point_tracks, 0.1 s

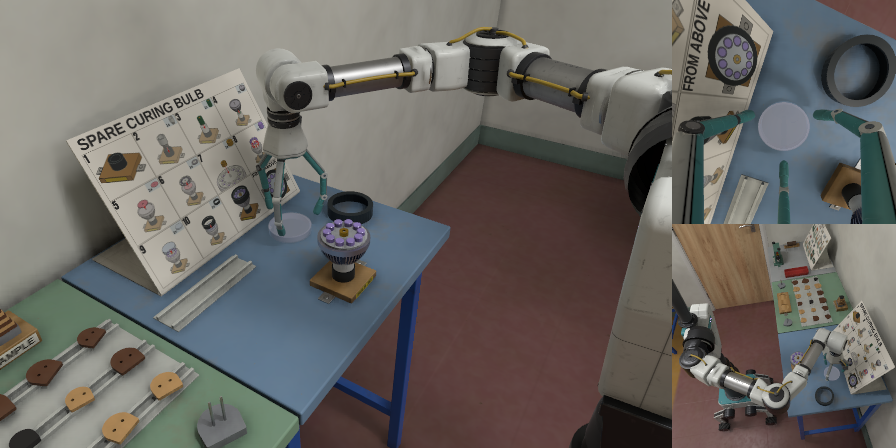R -95 -19 1083, 0 82 57, 76 38 -53, 101, tips 0 -57 200, 49 28 200, -49 28 200. Base. Camera 644, 0 -82 -57
0: (285.5, 161.5, 1.015)
1: (268.1, 203.0, 1.116)
2: (310.0, 224.6, 1.051)
3: (0.000, -0.057, 0.200)
4: (0.049, 0.028, 0.200)
5: (-0.049, 0.028, 0.200)
base: (0.000, 0.000, 0.000)

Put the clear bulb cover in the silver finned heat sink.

0: (285.6, 163.1, 1.017)
1: (268.2, 204.3, 1.118)
2: (310.2, 226.1, 1.053)
4: (0.050, 0.029, 0.200)
